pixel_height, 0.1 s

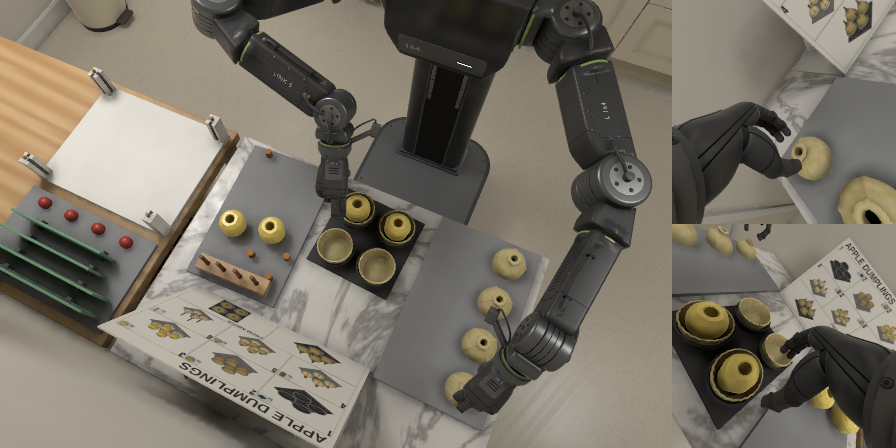R -36 916 426, 0 100 0, -10 0 -100, 62, tips 12 2 105, 20 77 105, 5 77 105, -8 34 52, -18 33 48. L 201 933 44, 0 100 0, 71 0 70, 33, tips 12 -16 105, 20 -62 105, 5 -62 105, -8 -34 56, -18 -33 51. Base. Camera 1017, -5 93 37, 100 5 0

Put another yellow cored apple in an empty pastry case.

R309200108500500500502t500499500i500501500m500501500r500500502l500500502 L469386085500500500499t500500500i500500500m500500500r500500499l500500500 B500500500
